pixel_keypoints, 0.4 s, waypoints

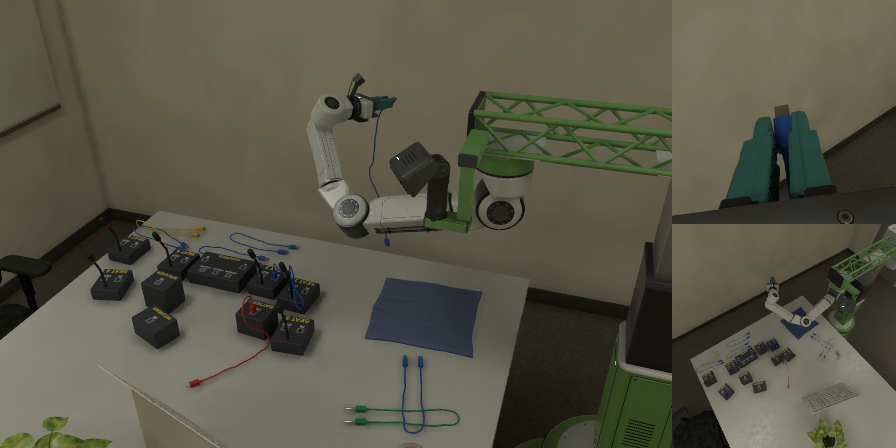R 153 -369 1960, 79 -22 56, 60 39 -69, 14. Base. Camera 1314, -3 -86 -51

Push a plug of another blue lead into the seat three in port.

R516313511544312511548314515 B500500500
